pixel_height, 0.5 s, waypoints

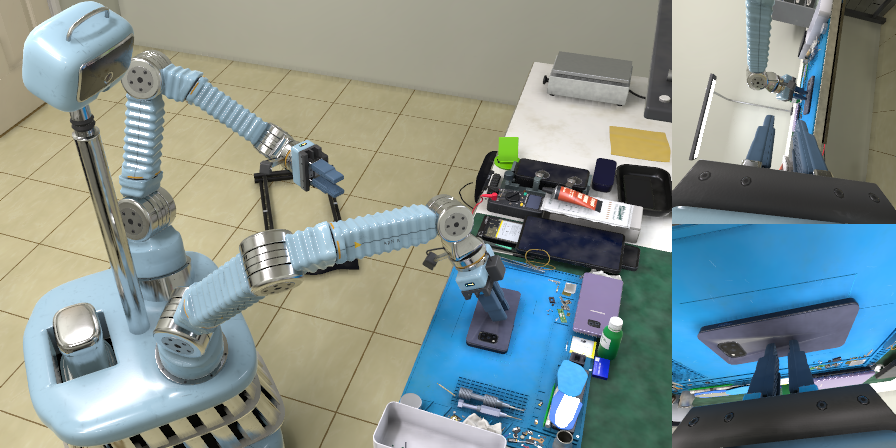R 280 1013 996, 47 87 -16, 34 -1 94, 16. L -24 919 1278, 64 -1 -77, 0 100 -1, 26. Camera 1040, -2 63 78, 100 3 0

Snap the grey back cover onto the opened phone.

R498311021501500503500 L336184120500500500500
